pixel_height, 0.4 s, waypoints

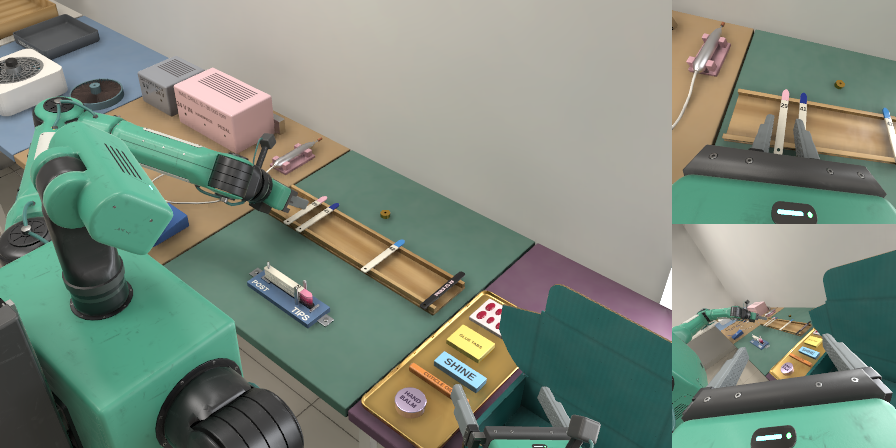R 190 789 610, -15 14 98, 97 22 12, 110. L -114 967 1272, 52 68 52, 72 -1 -70, 30. Base. Camera 1030, -2 63 78, 100 3 0

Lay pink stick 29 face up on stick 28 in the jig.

R502397241500500500500 L295210035500500500500 B500500500
